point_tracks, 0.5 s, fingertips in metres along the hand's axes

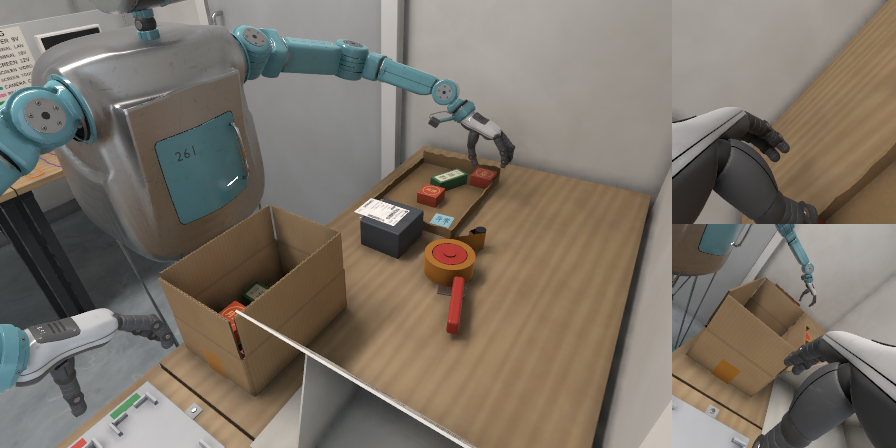R -274 186 534, 17 71 68, 66 -60 46, 96, tips 15 -12 123, 21 106 124, 4 106 125. L 416 -169 1135, 27 84 47, -74 -13 66, 64, tips 15 -7 124, 21 -86 125, 4 -86 125. Base. Camera 645, -6 -82 -57
0: (62.2, 316.1, 0.453)
1: (77.5, 405.0, 0.508)
2: (158.9, 336.2, 0.561)
3 thumb: (0.015, -0.012, 0.123)
4 index: (0.021, 0.106, 0.124)
5 middle: (0.004, 0.106, 0.125)
10: (483.6, 118.6, 1.078)
11: (473.2, 160.4, 1.163)
12: (503.7, 161.4, 1.108)
13 thumb: (0.015, -0.007, 0.124)
14 index: (0.021, -0.086, 0.125)
15 middle: (0.004, -0.086, 0.125)
base: (0.000, 0.000, 0.000)

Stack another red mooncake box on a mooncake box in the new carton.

0: (62.3, 316.1, 0.453)
1: (77.5, 405.0, 0.508)
2: (158.9, 336.3, 0.561)
3 thumb: (0.015, -0.013, 0.123)
10: (480.4, 118.1, 1.133)
11: (470.7, 156.3, 1.224)
12: (500.5, 156.9, 1.172)
14 index: (0.021, -0.087, 0.125)
